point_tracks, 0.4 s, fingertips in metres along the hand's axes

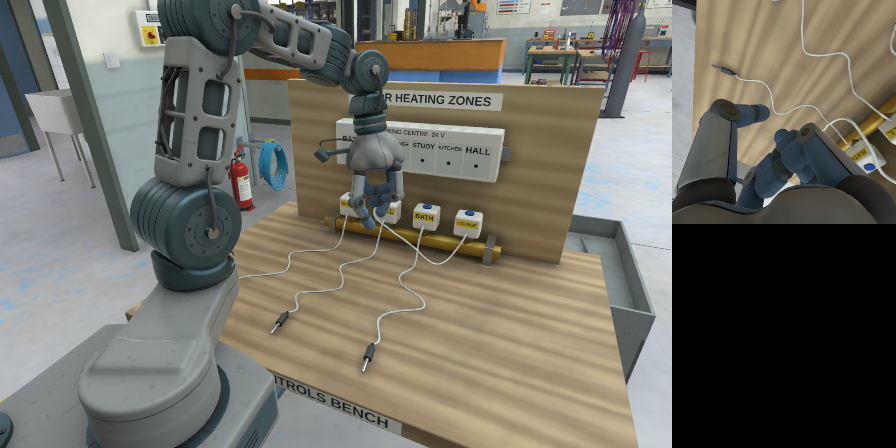R 90 -19 762, 17 94 31, 69 -33 64, 16, tips 0 -39 158, -22 0 96, 0 -4 144, 16 0 126. Base. Camera 516, -3 -89 -45
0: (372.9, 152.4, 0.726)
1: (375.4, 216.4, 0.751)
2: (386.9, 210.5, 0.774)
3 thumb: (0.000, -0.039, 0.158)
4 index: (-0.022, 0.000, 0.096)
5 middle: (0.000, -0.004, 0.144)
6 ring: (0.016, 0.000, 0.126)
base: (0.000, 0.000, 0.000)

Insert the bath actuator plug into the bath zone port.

0: (372.2, 176.8, 0.719)
1: (376.5, 242.0, 0.724)
2: (378.8, 239.8, 0.744)
3 thumb: (0.000, -0.039, 0.157)
4 index: (-0.024, 0.000, 0.098)
5 middle: (0.000, -0.013, 0.136)
6 ring: (0.018, 0.000, 0.125)
